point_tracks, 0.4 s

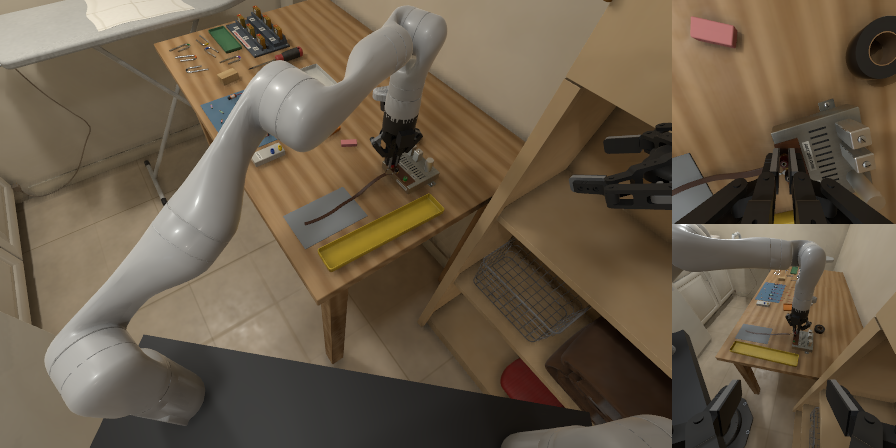R 333 -76 430, -51 -14 85, 73 -59 34, 85. L 143 -168 862, 0 56 83, 97 -21 14, 9. Camera 674, 0 -56 -83
0: (744.0, 161.8, 0.328)
1: (578.3, 185.8, 0.412)
2: (617.3, 141.4, 0.448)
10: (398.9, 117.9, 0.762)
11: (396.9, 155.5, 0.864)
12: (386.2, 157.6, 0.860)

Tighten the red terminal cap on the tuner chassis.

0: (744.1, 161.9, 0.328)
1: (578.3, 185.9, 0.412)
2: (617.3, 141.4, 0.448)
10: (399.9, 117.4, 0.762)
11: (396.5, 156.8, 0.860)
12: (388.5, 155.8, 0.862)
